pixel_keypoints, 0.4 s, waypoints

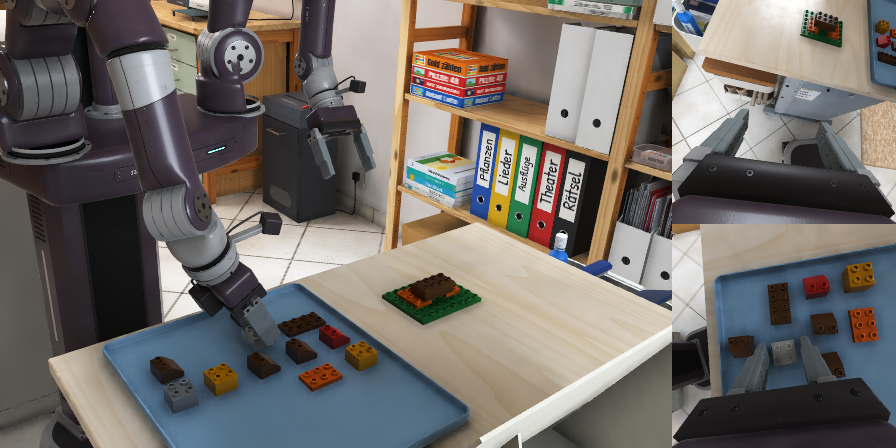R -108 139 916, 34 69 64, 63 33 -70, 45. L 25 -110 1304, 32 94 -15, -79 17 -59, 94. Base. Camera 537, 4 -91 -41

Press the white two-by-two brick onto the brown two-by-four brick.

R382572504409640504434670504 L493332500489420500534410500 B500500500
